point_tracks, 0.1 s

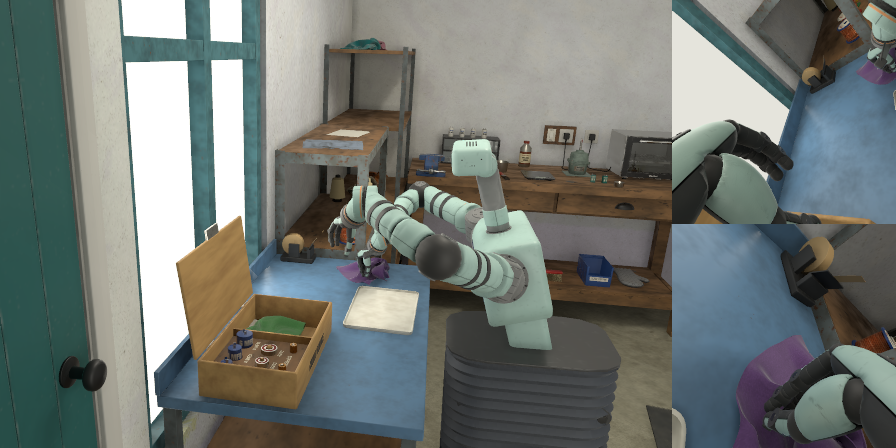R 101 170 2000, 6 93 37, -56 -28 78, 0, tips 12 36 104, 18 45 106, 3 44 106. L 13 62 1546, -12 90 43, 49 43 -76, 43, tips 13 -12 104, 18 -67 105, 4 -67 105. Base. Camera 758, 3 -96 -28
0: (363.1, 240.7, 1.956)
1: (366.3, 273.9, 1.993)
2: (362.8, 271.9, 2.008)
3: (0.012, 0.036, 0.104)
4: (0.018, 0.045, 0.106)
5: (0.003, 0.044, 0.106)
10: (345.8, 205.2, 1.495)
11: (346.0, 252.0, 1.522)
12: (334.2, 241.1, 1.570)
13: (0.013, -0.012, 0.104)
14: (0.018, -0.067, 0.105)
15: (0.004, -0.067, 0.105)
base: (0.000, 0.000, 0.000)

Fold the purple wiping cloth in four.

0: (363.6, 240.8, 1.954)
1: (366.7, 274.0, 1.990)
2: (363.1, 272.0, 2.006)
3: (0.013, 0.041, 0.102)
4: (0.018, 0.041, 0.105)
5: (0.004, 0.042, 0.105)
10: (345.8, 205.2, 1.495)
11: (346.0, 252.1, 1.522)
12: (334.2, 241.1, 1.570)
13: (0.012, -0.012, 0.104)
